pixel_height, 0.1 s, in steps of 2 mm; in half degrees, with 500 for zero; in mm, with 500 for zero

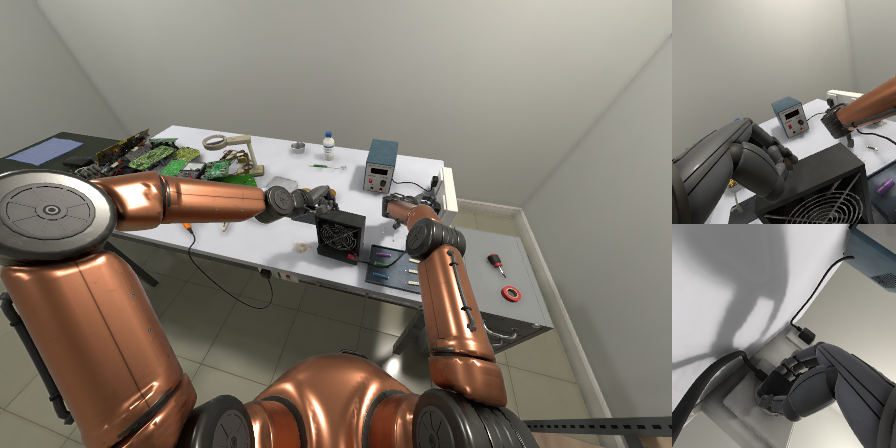R 383 615 632, 93 31 -19, 17 7 98, 31, tips 14 15 105, 18 59 106, 3 59 105, -11 58 102. L 0 453 471, 57 82 10, -20 26 -95, 0, tips 17 -37 67, 15 -38 104, 5 -36 63, -9 -34 56. Camera 1411, 0 74 67, 100 0 0

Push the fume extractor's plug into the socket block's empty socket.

R432208398500500500504t500497500i500504500m500503500r500504500 L335207479t500500500i500498500m500500500r500500500
